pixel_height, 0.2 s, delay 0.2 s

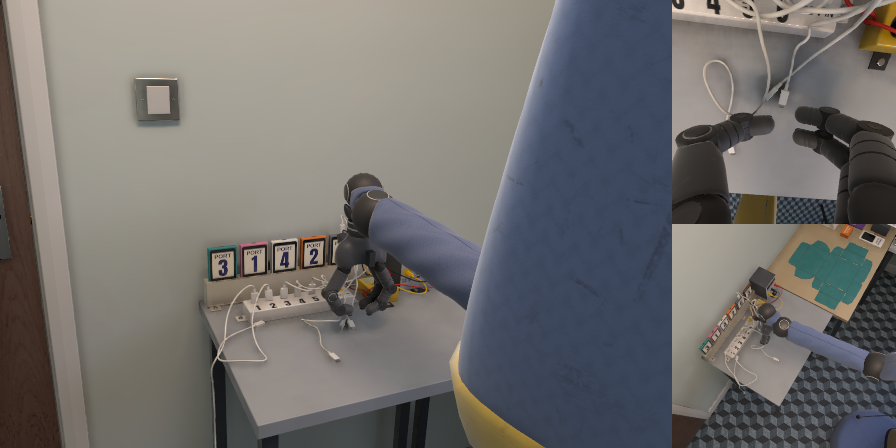R 67 557 1095, 0 100 -1, 90 0 44, 22, tips 0 -23 159, 15 22 160, -15 22 160. Base. Camera 602, 1 31 95, 100 -4 0

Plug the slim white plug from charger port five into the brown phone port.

R356325011500463501506t500497499i500503500m500503500
